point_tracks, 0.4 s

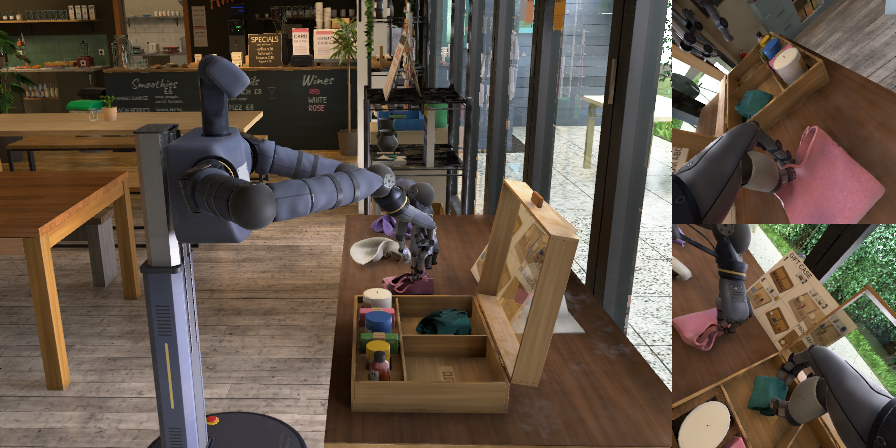R 184 71 1576, 3 95 30, 89 -16 43, 26, tips 15 26 124, 24 68 125, 6 67 125, -10 40 66, -22 40 60. L 221 140 1823, 2 93 37, 5 -37 93, 1, tips 15 -35 126, 23 -50 126, 8 -51 126, -10 -43 56, -22 -41 51. Base. Camera 743, -2 -95 -30
0: (413.4, 204.0, 1.540)
1: (404.7, 254.7, 1.566)
2: (421.2, 251.2, 1.586)
3: (0.015, 0.026, 0.124)
4: (0.024, 0.068, 0.125)
5: (0.006, 0.067, 0.125)
6: (-0.010, 0.040, 0.066)
7: (-0.022, 0.040, 0.060)
10: (416.8, 233.7, 1.779)
11: (415.6, 272.6, 1.833)
12: (416.1, 276.0, 1.813)
13: (0.015, -0.035, 0.126)
14: (0.023, -0.050, 0.126)
15: (0.008, -0.051, 0.126)
16: (-0.010, -0.043, 0.056)
17: (-0.022, -0.041, 0.051)
base: (0.000, 0.000, 0.000)

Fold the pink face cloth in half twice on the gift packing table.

0: (413.3, 204.0, 1.540)
1: (404.6, 254.6, 1.566)
2: (421.1, 251.1, 1.586)
3: (0.015, 0.026, 0.125)
5: (0.007, 0.067, 0.126)
7: (-0.021, 0.040, 0.060)
10: (417.4, 237.1, 1.769)
11: (415.9, 275.8, 1.824)
12: (416.4, 279.2, 1.805)
13: (0.017, -0.060, 0.116)
14: (0.020, -0.038, 0.121)
15: (0.005, -0.039, 0.120)
16: (-0.011, -0.043, 0.056)
17: (-0.021, -0.041, 0.052)
